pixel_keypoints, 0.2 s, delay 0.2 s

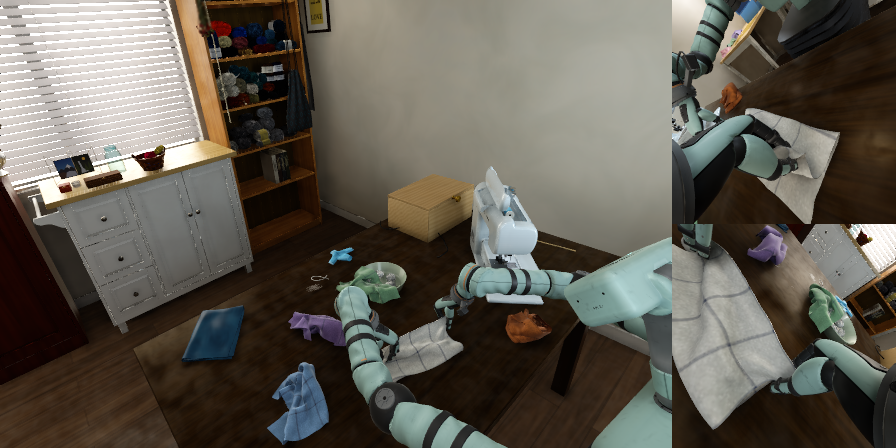R 328 301 1097, 20 92 34, -68 -12 72, 0, tips 12 35 106, 15 42 105, 4 37 105. L 134 365 1011, 0 88 47, -100 -2 3, 0, tips 12 -33 104, 17 -43 104, 4 -43 103. Base. Camera 845, -8 -88 -47

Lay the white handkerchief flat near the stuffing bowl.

R604598504612651502606648502t502518493i501488495m500496498 L550648503543696504550697504t501497499i500502499m500501500 B500500500
